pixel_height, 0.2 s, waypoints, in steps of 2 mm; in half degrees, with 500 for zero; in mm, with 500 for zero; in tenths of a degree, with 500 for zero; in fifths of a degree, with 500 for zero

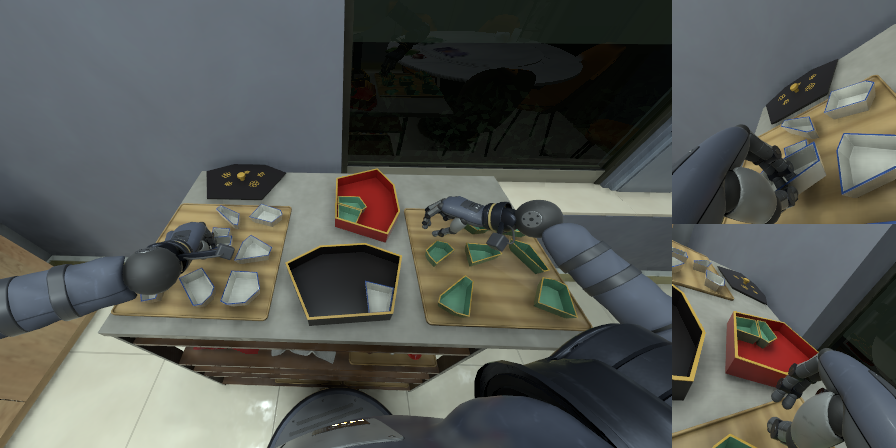R 256 491 413, -28 94 18, -61 -33 72, 14, tips 15 32 125, 24 62 125, 7 62 125, -10 40 66, -21 39 60. L -310 492 344, -7 96 25, 25 26 -93, 0, tips 15 -39 124, 23 -53 125, 7 -52 125, -10 -42 56, -22 -42 51. Base. Head -16 49. Camera 1371, 0 75 66, 100 0 0

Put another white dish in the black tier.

R453234439495515502501t500500500i500500500m500500500r500500500l500500500 L222252439500519500500t501487495i499506497m499506497r500500500l501500500 B500500500
